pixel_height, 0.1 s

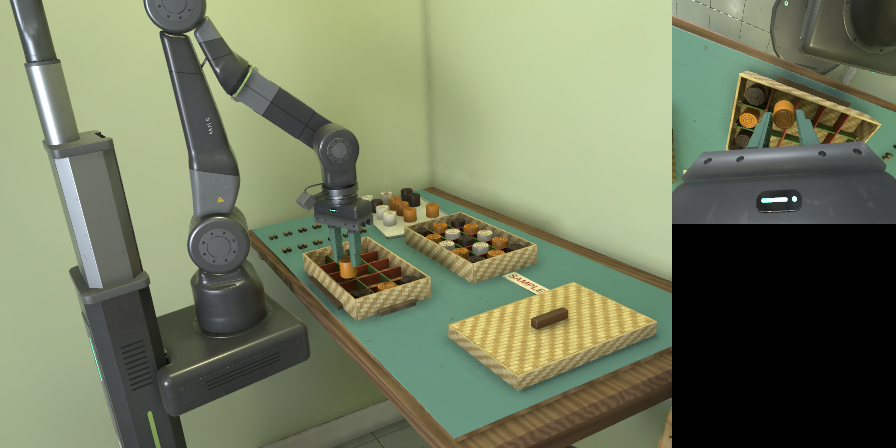R -23 451 1044, 0 100 1, -75 -1 66, 34. Base. Camera 554, -3 34 94, 100 10 0

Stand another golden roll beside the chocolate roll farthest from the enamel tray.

R347259097499500500499 B500500500
